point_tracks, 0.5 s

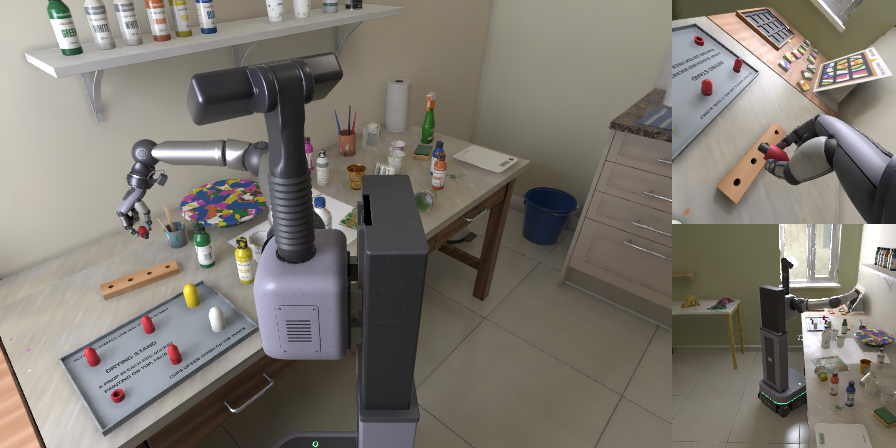R -509 16 1122, 24 84 49, -80 45 -38, 8, tips 13 25 104, 13 53 105, 5 38 53, -8 36 47. Base. Camera 784, -2 -83 -55
0: (119.0, 188.8, 1.064)
1: (146.5, 226.4, 1.128)
2: (136.0, 231.4, 1.117)
3: (0.013, 0.025, 0.104)
4: (0.013, 0.053, 0.105)
5: (0.005, 0.038, 0.053)
6: (-0.008, 0.036, 0.047)
base: (0.000, 0.000, 0.000)

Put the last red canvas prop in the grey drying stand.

0: (89.0, 205.6, 0.911)
1: (115.6, 240.4, 1.003)
2: (106.8, 244.0, 0.995)
3: (0.015, 0.041, 0.099)
4: (0.015, 0.037, 0.099)
